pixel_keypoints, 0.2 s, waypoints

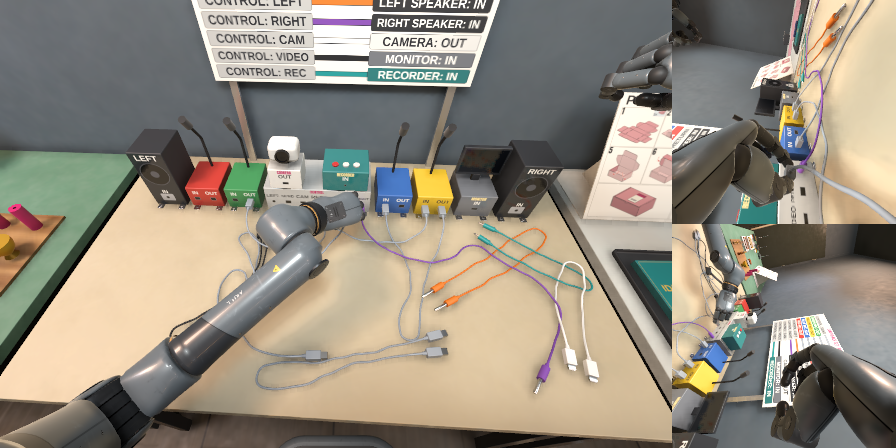R 395 -175 417, 2 -11 99, -93 -38 -3, 9, tips 17 28 108, 25 64 109, 6 44 75, -13 40 67. L 26 -27 705, 7 -12 99, -95 29 10, 0, tips 13 -35 123, 24 -58 125, 6 -45 63, -14 -43 56. Base. Head 0 50. Camera 600, 0 -64 -77

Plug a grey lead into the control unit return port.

R880252500793313500777303500t500500500i499500500m500500500r500500499 L509488547507482539511480540t510475490i498526487m500500500r500500500 B500500500
